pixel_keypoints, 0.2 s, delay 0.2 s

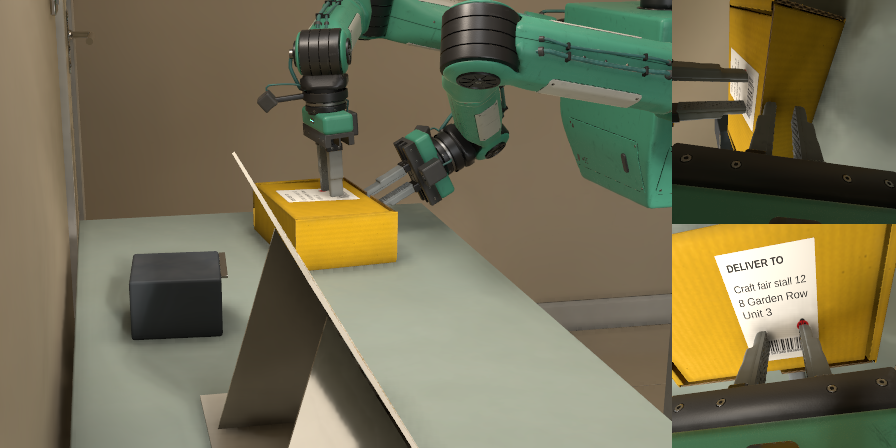R -7 -60 1751, 7 96 29, -33 -25 91, 32. L 62 -41 1787, -84 53 -16, 44 81 38, 17. Base. Camera 495, 0 -96 -26

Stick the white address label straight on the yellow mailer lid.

R496332503508450503497439503 L599403499542477500531444499 B500500500
